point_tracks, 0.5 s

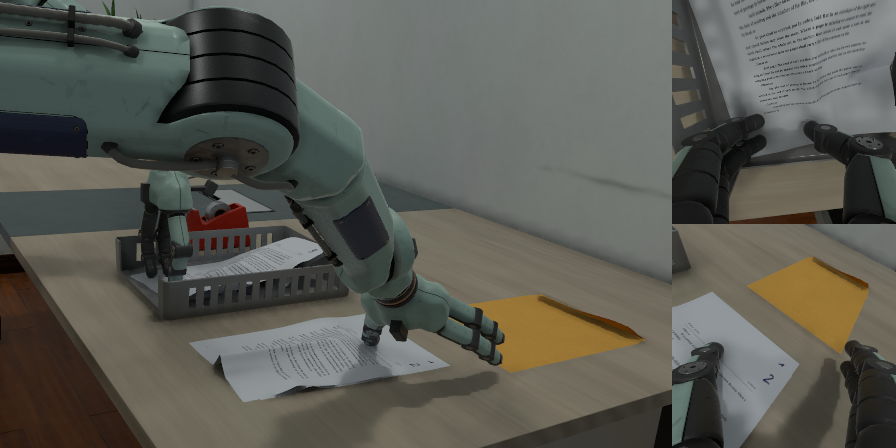R 135 166 1060, 35 50 80, 92 0 -40, 152, tips 0 -92 177, 15 90 178, -15 90 178. L -289 80 1275, -6 98 20, 54 19 -82, 49, tips 0 37 176, 15 -34 178, -15 -35 178. Camera 1191, 9 -97 -24
0: (406.7, 305.2, 0.965)
1: (372.8, 335.6, 1.095)
2: (489.8, 343.7, 1.025)
3: (0.000, -0.092, 0.177)
4: (0.015, 0.090, 0.178)
5: (-0.015, 0.090, 0.178)
10: (167.1, 200.6, 1.252)
11: (173.6, 274.6, 1.247)
12: (159.4, 264.7, 1.304)
13: (0.000, 0.037, 0.176)
14: (0.015, -0.034, 0.178)
15: (-0.015, -0.035, 0.178)

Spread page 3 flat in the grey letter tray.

0: (407.2, 305.8, 0.965)
1: (373.7, 336.9, 1.095)
2: (490.7, 343.8, 1.026)
3: (0.000, -0.092, 0.176)
10: (166.7, 202.0, 1.254)
11: (173.2, 276.0, 1.248)
12: (158.7, 266.0, 1.306)
13: (0.000, 0.036, 0.177)
14: (0.015, -0.038, 0.179)
15: (-0.015, -0.037, 0.180)
